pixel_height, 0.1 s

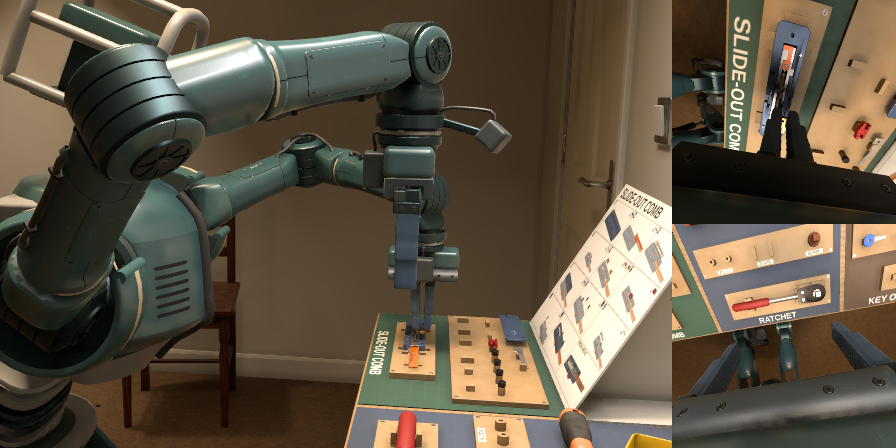R 74 182 802, 0 100 0, -8 0 -100, 110. L 147 383 1259, 1 100 1, 99 -1 -13, 8. Base. Camera 432, 0 18 98, 100 -2 0

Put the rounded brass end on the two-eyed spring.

R404261251 L415326040500500501492 B500500500
